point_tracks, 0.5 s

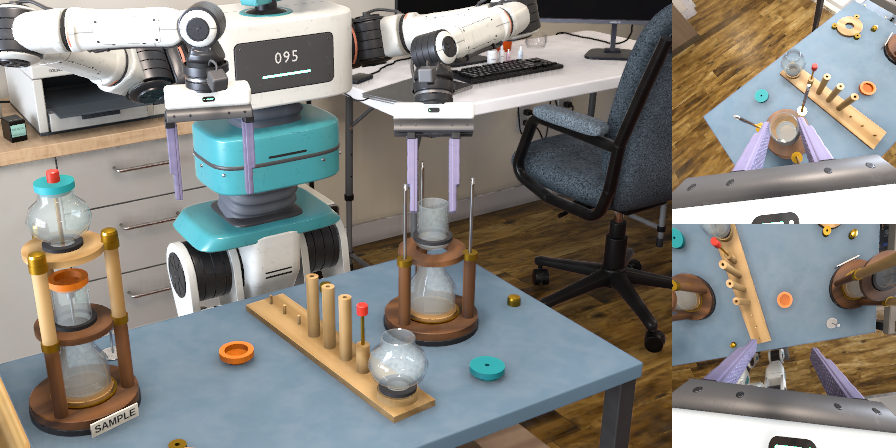R -193 -58 1502, 2 92 39, -98 9 -17, 100. L 157 -30 1528, -2 99 -13, -100 -1 8, 51. Base. Camera 779, -2 -92 -39
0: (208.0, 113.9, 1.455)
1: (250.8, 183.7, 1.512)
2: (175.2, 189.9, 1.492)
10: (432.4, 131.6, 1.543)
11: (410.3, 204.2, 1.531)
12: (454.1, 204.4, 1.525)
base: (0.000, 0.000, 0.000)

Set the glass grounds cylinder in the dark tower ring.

0: (207.9, 113.9, 1.455)
1: (250.7, 183.7, 1.512)
2: (175.1, 189.9, 1.492)
10: (432.3, 137.6, 1.547)
11: (413.1, 210.0, 1.534)
12: (451.2, 210.2, 1.529)
